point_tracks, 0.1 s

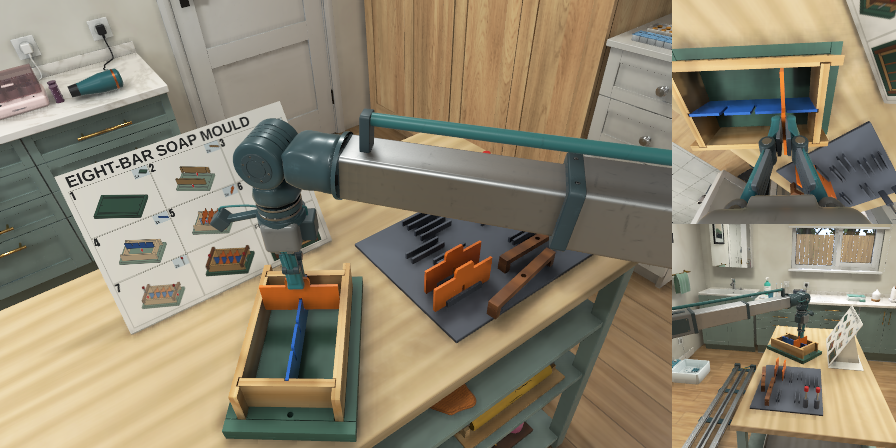R -63 85 751, 10 77 64, 7 -64 76, 3. Base. Camera 657, -10 -77 -63
0: (281.9, 218.1, 0.675)
1: (293.9, 282.1, 0.743)
2: (296.0, 271.4, 0.760)
base: (0.000, 0.000, 0.000)

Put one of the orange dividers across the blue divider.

0: (283.9, 226.7, 0.685)
1: (295.6, 288.4, 0.754)
2: (297.3, 279.1, 0.769)
